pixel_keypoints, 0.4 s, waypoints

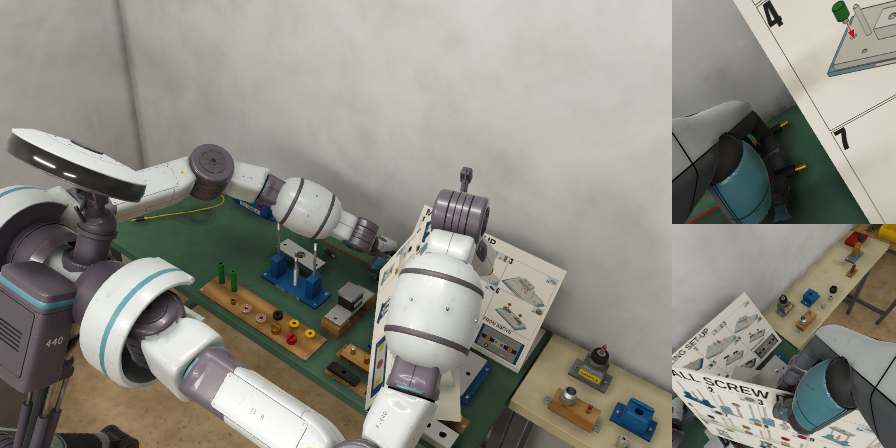R 223 73 1300, -40 21 89, 83 50 25, 0, tips 22 50 153, 30 66 153, 6 67 154. L 139 152 1965, -5 77 63, -56 50 -66, 0, tips 23 -44 132, 28 -70 134, 9 -55 79. Base. Camera 2150, 6 -77 -63

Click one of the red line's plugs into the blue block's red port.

R643537500604549500612556500t509540479i498473485m501483491 L546524497540570497544565497t504480489i503519488m500499499 B500500500
